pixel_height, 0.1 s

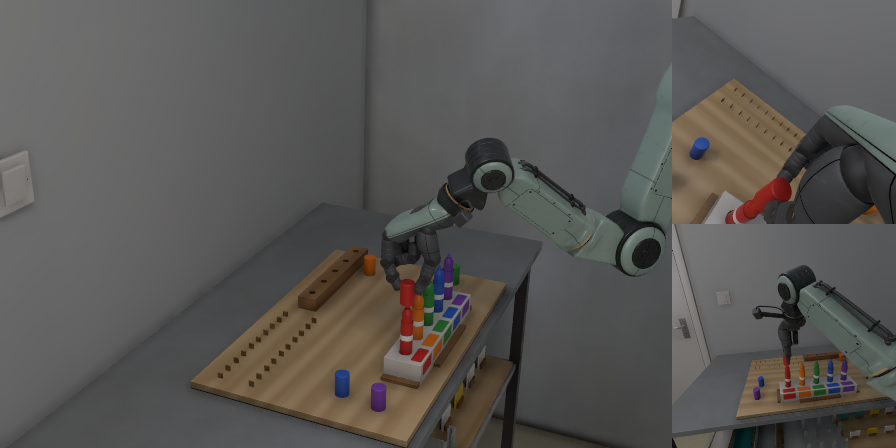R 130 708 1399, 0 100 0, -91 0 42, 8, tips 20 37 148, 21 75 150, 8 54 76, -14 52 68. Base. Camera 899, 0 39 92, 100 0 0

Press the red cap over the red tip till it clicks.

R408290175500500500492t502522493i503479493m500500500r500500500 B500500500
